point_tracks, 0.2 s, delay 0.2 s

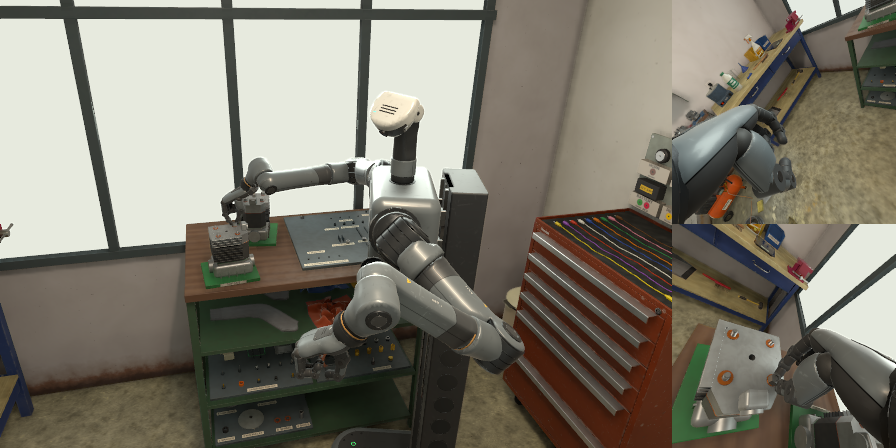R -366 -11 1809, -2 90 44, -99 -9 14, 0, tips 15 36 122, 24 54 123, 6 45 63, -14 42 56. L -32 289 957, -2 90 43, 97 12 -22, 10, tips 18 -28 107, 26 -65 109, 6 -44 75, -13 -40 67. Camera 957, 2 -90 -43
0: (230.3, 188.8, 1.756)
1: (235.5, 220.1, 1.808)
2: (230.1, 219.6, 1.811)
3: (0.015, 0.036, 0.122)
4: (0.024, 0.054, 0.123)
5: (0.006, 0.045, 0.063)
6: (-0.014, 0.042, 0.056)
10: (318.2, 323.8, 0.906)
11: (325.7, 377.2, 0.954)
12: (310.4, 374.2, 0.960)
13: (0.018, -0.028, 0.107)
14: (0.026, -0.065, 0.109)
15: (0.006, -0.044, 0.075)
16: (-0.013, -0.040, 0.067)

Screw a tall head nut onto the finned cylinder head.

0: (230.0, 188.8, 1.753)
1: (235.2, 220.2, 1.805)
2: (229.8, 219.7, 1.808)
3: (0.025, 0.062, 0.110)
4: (0.022, 0.028, 0.108)
6: (-0.013, 0.042, 0.056)
10: (318.8, 325.2, 0.904)
11: (326.3, 378.6, 0.952)
12: (310.9, 375.5, 0.959)
13: (0.018, -0.028, 0.108)
14: (0.025, -0.065, 0.109)
15: (0.006, -0.044, 0.074)
